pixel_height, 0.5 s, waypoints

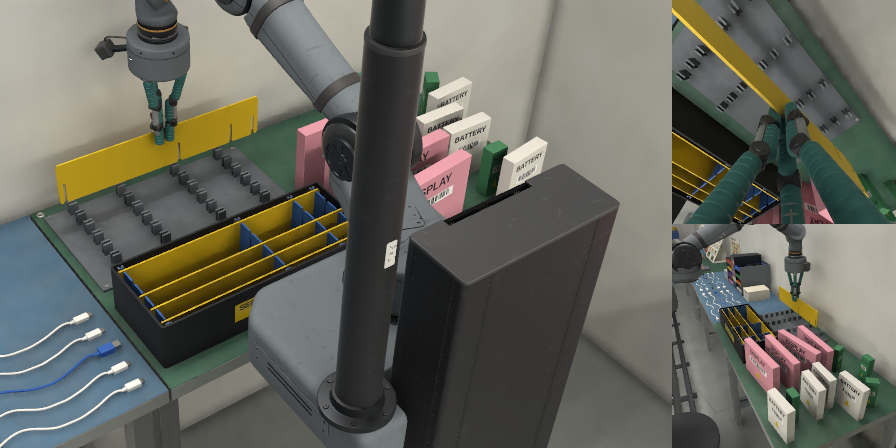R -237 1035 1460, -1 100 3, -60 -3 80, 7. Base. Camera 1187, 4 64 77, 100 -6 0

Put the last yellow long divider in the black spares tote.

R221180173497500498493 B500500500
